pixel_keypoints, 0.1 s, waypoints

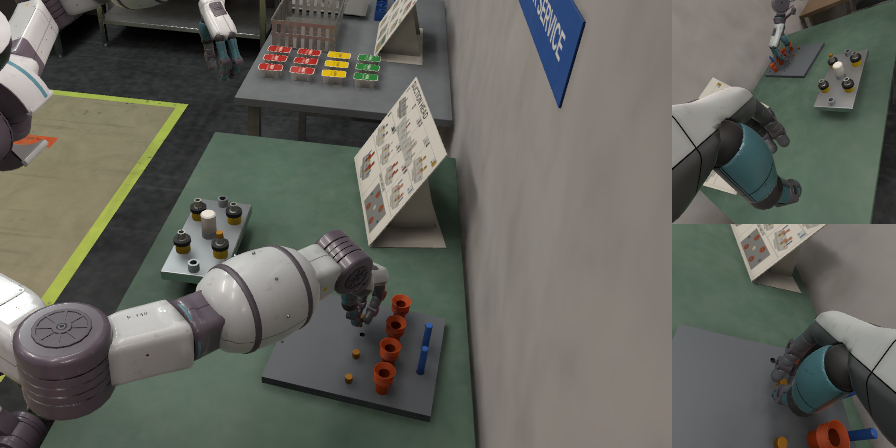R 48 182 1299, -6 81 59, 60 -44 66, 1, tips 22 48 152, 35 71 155, 8 67 154. L -296 -396 1657, -6 80 59, -62 -49 61, 50, tips 21 -23 153, 30 -93 155, 6 -94 154. Base. Camera 981, 6 -80 -59

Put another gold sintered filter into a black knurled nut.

R488523504483597506488591502t501509497i498495498m500497499 L381197499376260498389273501t500500500i500500500m500500500 B500500500
